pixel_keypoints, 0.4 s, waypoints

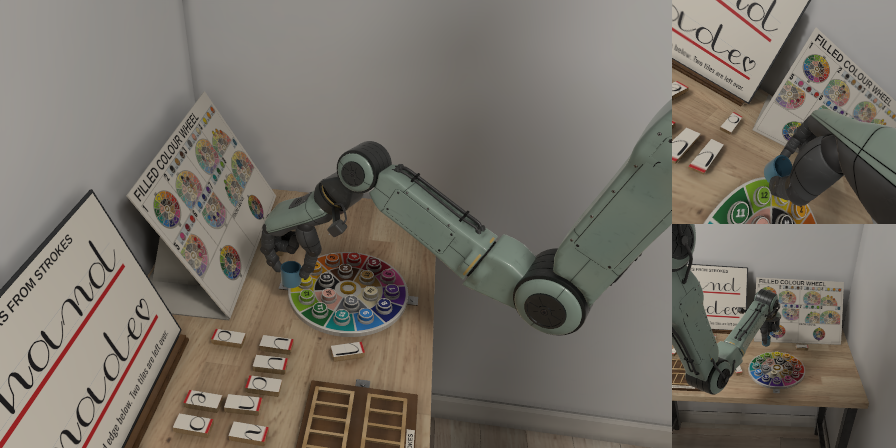R -83 79 1111, -2 80 59, -95 -21 24, 17, tips 19 31 148, 20 81 150, 8 52 84, -13 49 75. Base. Camera 815, 2 -81 -59

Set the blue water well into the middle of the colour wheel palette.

R472478509478556513466557503t501516496i502484496m500500495r500501496 B500500500
